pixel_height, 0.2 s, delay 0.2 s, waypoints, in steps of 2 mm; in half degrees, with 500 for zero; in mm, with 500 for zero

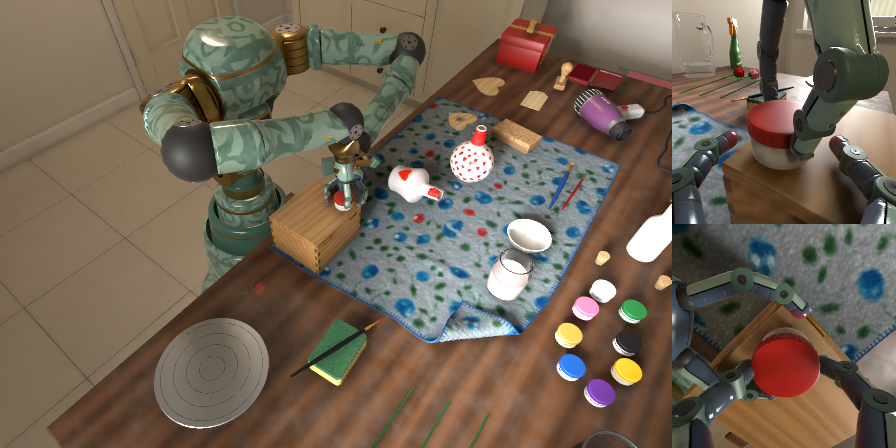R 12 593 601, 0 100 0, 21 0 -98, 33, tips 0 -21 96, 0 22 96. L 13 611 605, -17 7 -98, -98 0 17, 54, tips 0 33 97, 0 -32 97. Camera 1463, 0 75 67, 100 0 0

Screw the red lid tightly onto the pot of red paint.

R343197433500500500486t500530485i500459472 L343200427500499500491t500496500i500505500
